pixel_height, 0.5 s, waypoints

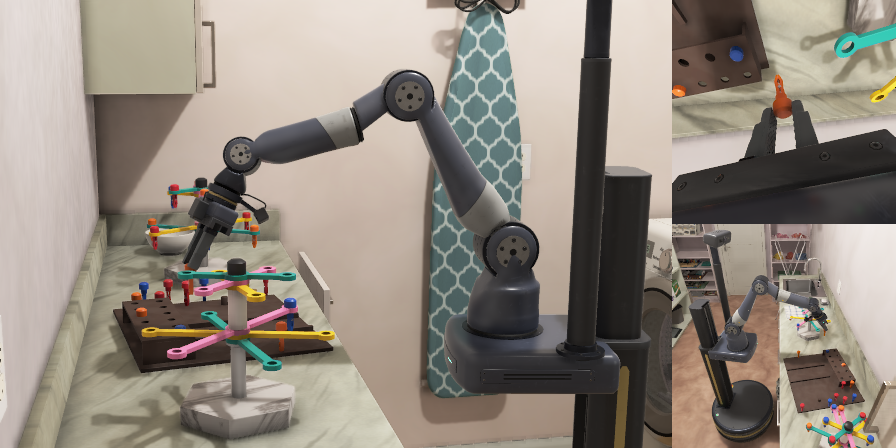R -275 411 1730, -43 88 -22, 46 0 -89, 21. Base. Camera 633, 0 19 98, 100 0 0

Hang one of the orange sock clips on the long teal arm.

R206270223499482499479
